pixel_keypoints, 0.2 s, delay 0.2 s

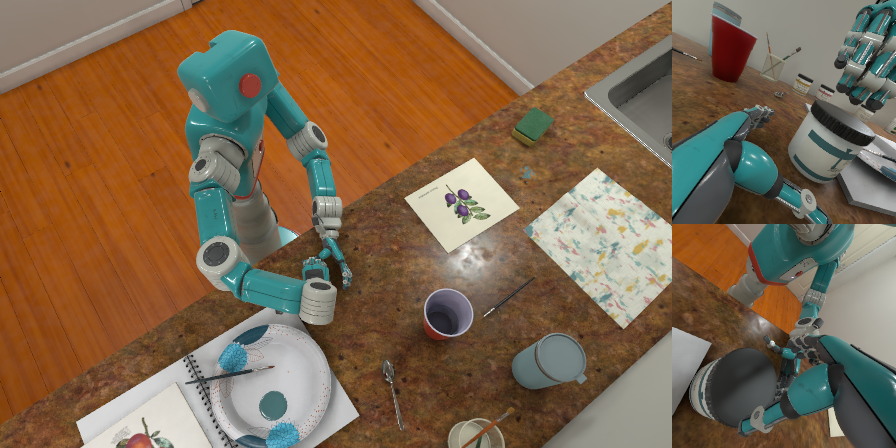R -50 126 965, 0 43 90, -13 -89 43, 63, tips 11 -14 79, 13 76 78, 3 76 80, -8 75 78, -18 72 65. L -30 118 1046, -53 83 -19, -84 -48 23, 63, tips 9 23 72, 14 -86 72, 2 -86 72, -8 -86 70, -20 -81 56. Camera 1028, 0 -44 -90

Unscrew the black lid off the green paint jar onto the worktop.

R467571490474631490469574491t497496497i501503498m500504498r500505497l500505496 L514511500t500500500i500500500m500500500r500500500l500500500
